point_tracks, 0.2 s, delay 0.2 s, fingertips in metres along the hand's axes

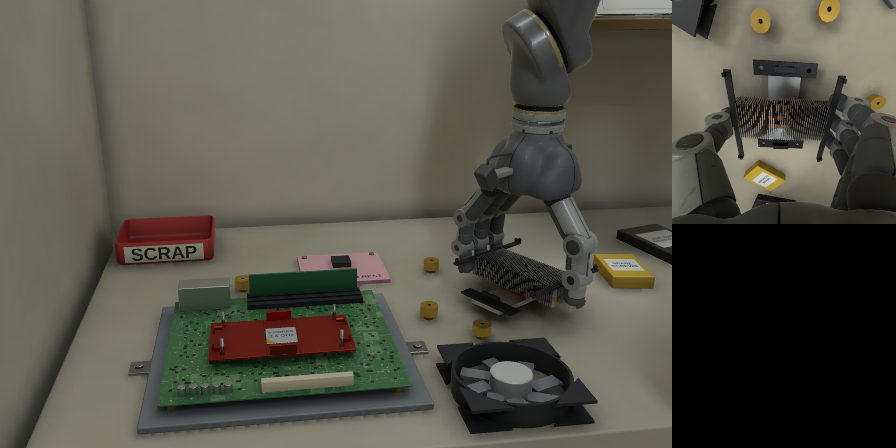R 236 56 878, 0 94 34, -61 -27 75, 121, tips 0 -75 176, 30 68 178, 0 69 178, -30 68 178. Base. Camera 398, 0 -94 -34
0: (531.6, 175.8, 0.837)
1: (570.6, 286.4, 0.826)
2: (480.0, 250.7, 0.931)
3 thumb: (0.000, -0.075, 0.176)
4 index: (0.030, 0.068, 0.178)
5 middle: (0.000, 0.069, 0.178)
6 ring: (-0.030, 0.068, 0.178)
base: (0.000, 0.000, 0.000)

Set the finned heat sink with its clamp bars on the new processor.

0: (520.9, 130.3, 0.810)
1: (554.9, 242.5, 0.803)
2: (474.8, 213.8, 0.899)
3 thumb: (0.000, -0.068, 0.177)
4 index: (0.030, 0.064, 0.178)
5 middle: (0.000, 0.065, 0.178)
6 ring: (-0.030, 0.064, 0.178)
